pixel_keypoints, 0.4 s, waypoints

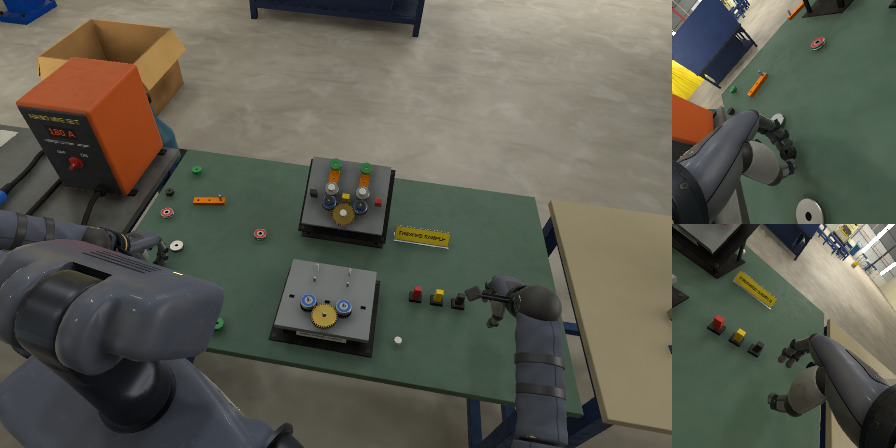R 345 193 930, -4 67 74, 21 -72 66, 48, tips 15 15 124, 24 78 126, 6 78 125, -10 40 65, -21 39 59. L -476 106 1103, -3 67 74, -41 67 -62, 18, tips 15 -30 124, 24 -63 125, 7 -63 125, -10 -40 62, -21 -39 56. Base. Camera 938, 4 -67 -74

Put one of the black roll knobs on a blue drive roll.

R671582500653649498652606503t500499500i499500499m500500500r500500500l500500500 L339503495348553499353544492t501490497i499508497m499505498r500499496l500499497 B500500500
